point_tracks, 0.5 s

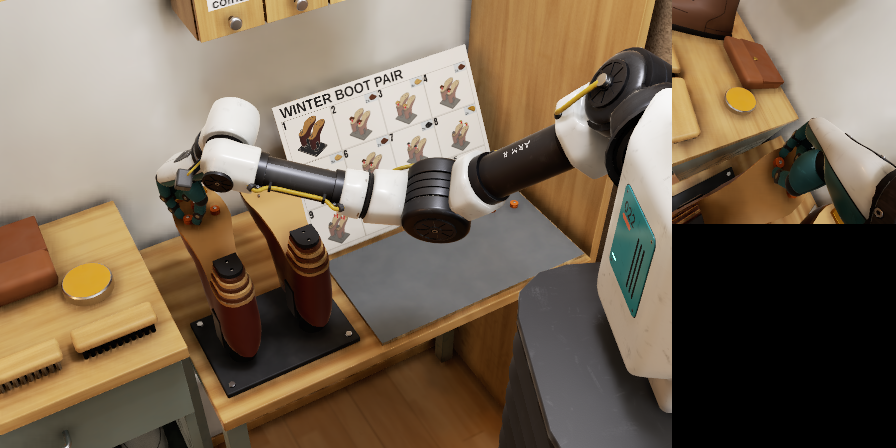R -240 -15 1391, 4 73 68, -89 -29 37, 7, tips 15 31 124, 16 63 124, 6 44 67, -10 41 59, -22 40 54. Base. Camera 1912, -4 -73 -68
0: (174.1, 155.6, 1.309)
1: (193.8, 216.4, 1.386)
2: (179.8, 211.6, 1.396)
3: (0.015, 0.031, 0.124)
4: (0.016, 0.063, 0.124)
5: (0.006, 0.044, 0.067)
6: (-0.010, 0.041, 0.059)
7: (-0.022, 0.040, 0.054)
base: (0.000, 0.000, 0.000)

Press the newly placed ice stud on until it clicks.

0: (172.1, 149.6, 1.302)
1: (193.2, 211.4, 1.377)
2: (176.7, 205.8, 1.389)
3: (0.015, 0.028, 0.124)
4: (0.015, 0.066, 0.125)
5: (0.006, 0.045, 0.071)
6: (-0.010, 0.040, 0.065)
7: (-0.022, 0.040, 0.058)
